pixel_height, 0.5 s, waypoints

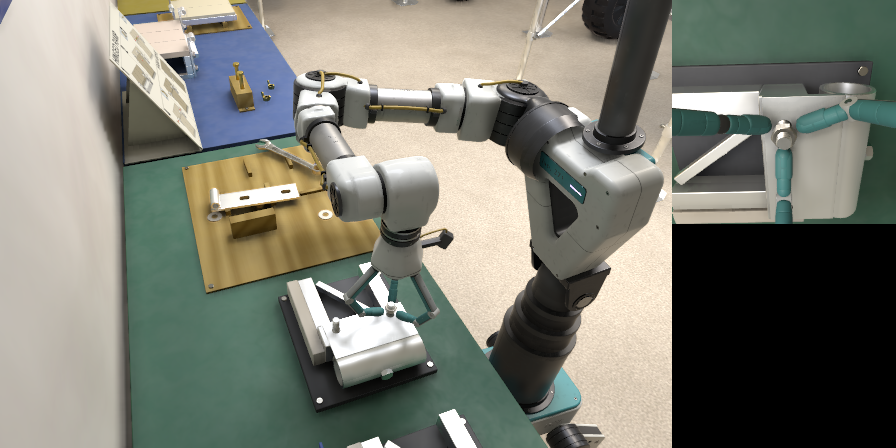R 97 683 517, 0 100 0, -21 0 -98, 24, tips 0 -19 167, 16 9 167, -16 9 167. Base. Camera 730, 0 66 75, 100 0 0

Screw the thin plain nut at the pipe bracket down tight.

R389317047500545501487t500508500i494497500m506497500 B500500500
